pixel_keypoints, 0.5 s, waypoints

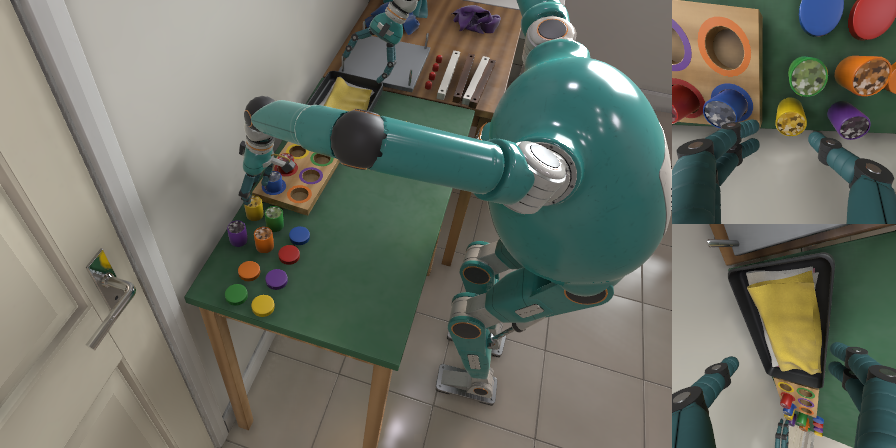R 79 -439 1525, -49 68 54, 82 58 1, 100, tips 0 -59 146, 12 58 147, -12 57 147. L -190 -82 1283, -19 58 79, -34 71 -61, 53, tips 0 36 145, 12 -35 146, -12 -35 147. Base. Camera 1009, 1 -65 -76

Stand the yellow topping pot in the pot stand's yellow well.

R551205500509242500546282500t500500500i500500500m500500500 L420401503409470501423436504t500500500i500500500m500499500 B500500500
